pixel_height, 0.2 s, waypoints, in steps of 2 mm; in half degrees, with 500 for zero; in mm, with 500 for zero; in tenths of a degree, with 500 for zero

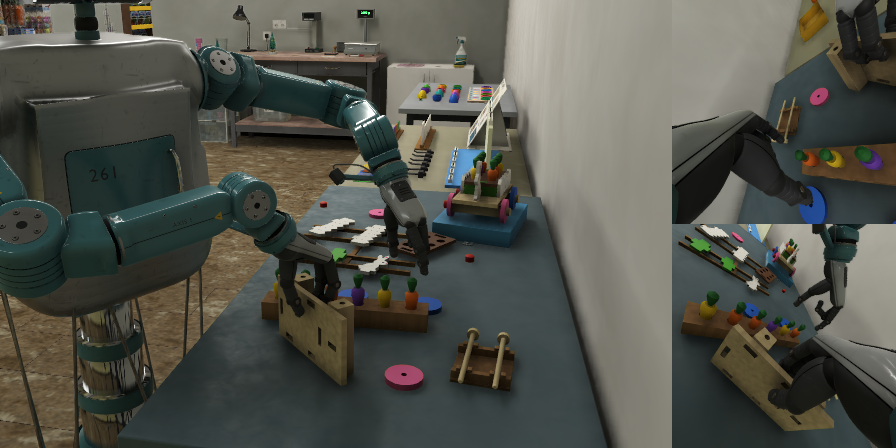R -44 455 950, 2 100 -2, 82 -1 58, 17, tips 15 31 124, 24 63 125, 6 63 125. L 127 431 1089, 11 99 7, -48 -1 88, 53, tips 15 -1 126, 15 -94 126, 6 -44 75. Base. Camera 1403, 0 32 95, 100 0 0

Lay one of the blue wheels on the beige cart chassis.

R307305474500500500500t500501500i500500500m500500500 L417272467506491490504t500505498i500502500m500500499
